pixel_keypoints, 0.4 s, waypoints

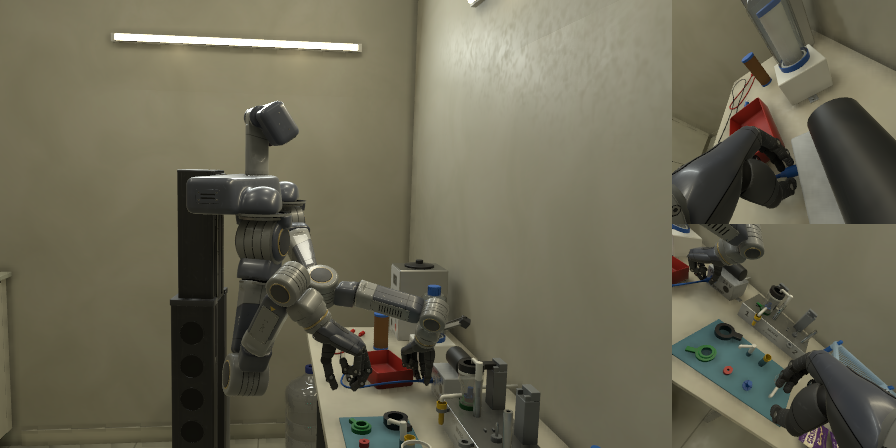R 16 318 1098, -2 99 10, 99 0 14, 23, tips 15 28 124, 24 66 126, 7 66 125, -10 40 66, -21 40 59. L 243 426 1514, 7 99 10, 29 7 -95, 14, tips 15 -32 124, 24 -61 126, 6 -61 125, -10 -40 66, -21 -39 60. Base. Camera 622, 2 -99 -10

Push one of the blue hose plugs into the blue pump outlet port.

R508648500498735501516734500t500500500i500500500m500500500l500500500 L584665500588730505584726496t502481493i498512497m500510496r500500499l501500500 B500500500
